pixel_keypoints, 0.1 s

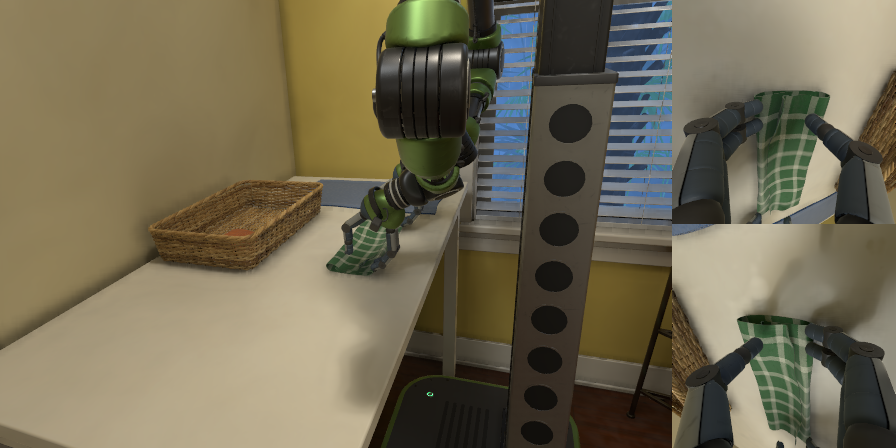R 151 -25 1191, -32 82 47, 88 44 -18, 46, tips 0 -32 145, 12 31 147, -12 31 147. L 58 66 967, -31 83 47, -88 -44 18, 46, tips 0 32 145, 12 -31 147, -12 -31 146. Base. Camera 1220, -7 -93 -35

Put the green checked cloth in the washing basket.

R574416497546473497573488492t500500500i500501500m500501500 L545464497515531497546550491t500500500i500499500m500499500 B500500500
